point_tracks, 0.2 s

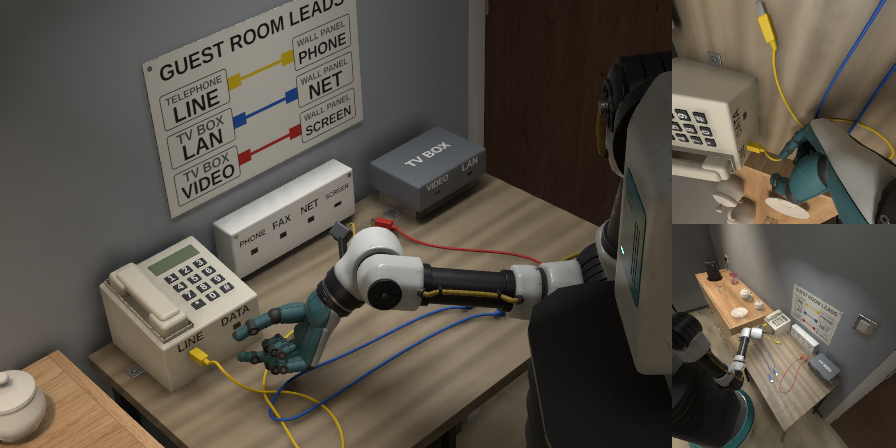R -125 168 1488, -96 23 -12, 12 80 59, 12, tips 15 28 124, 15 66 125, 6 44 73, -10 40 67, -22 39 59. Base. Camera 1070, -7 -82 -57
0: (328.3, 323.3, 1.502)
1: (242.3, 336.1, 1.478)
2: (246.2, 352.9, 1.497)
3: (0.015, 0.028, 0.124)
4: (0.015, 0.066, 0.125)
5: (0.006, 0.044, 0.073)
6: (-0.010, 0.040, 0.067)
7: (-0.022, 0.039, 0.059)
base: (0.000, 0.000, 0.000)

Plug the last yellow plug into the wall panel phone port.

0: (334.0, 303.4, 1.501)
1: (250.0, 328.4, 1.490)
2: (258.6, 343.4, 1.515)
3: (0.015, 0.025, 0.125)
4: (0.015, 0.068, 0.126)
5: (0.006, 0.044, 0.074)
6: (-0.010, 0.040, 0.066)
7: (-0.021, 0.039, 0.059)
